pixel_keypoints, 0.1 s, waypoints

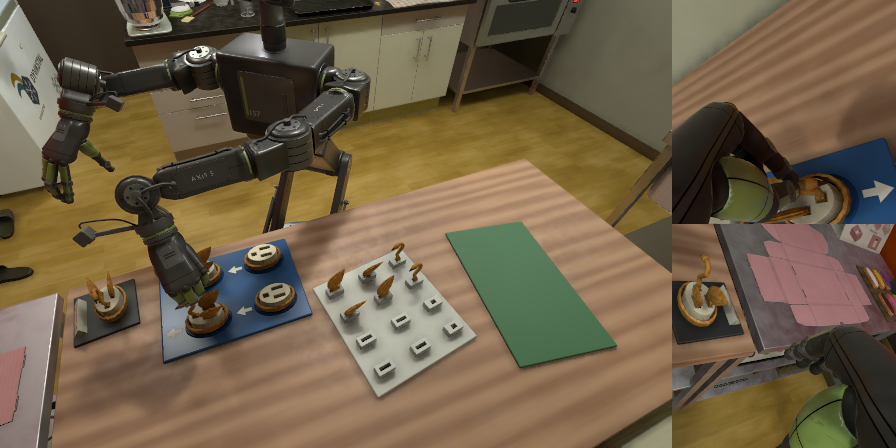R -561 -95 802, -2 69 72, -38 66 -64, 96, tips 15 -12 123, 21 106 124, 4 106 125, -13 107 122, -28 104 102. L -295 150 692, -2 68 73, -60 -60 54, 0, tips 14 -42 124, 17 -50 125, 6 -43 69, -10 -41 62, -21 -40 56. Base. Camera 728, 2 -68 -73

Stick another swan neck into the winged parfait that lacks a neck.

R225369499274415499232461499 L330552488348602490352613489t502497499i500504499m500500500r500500501l500500500 B500501500
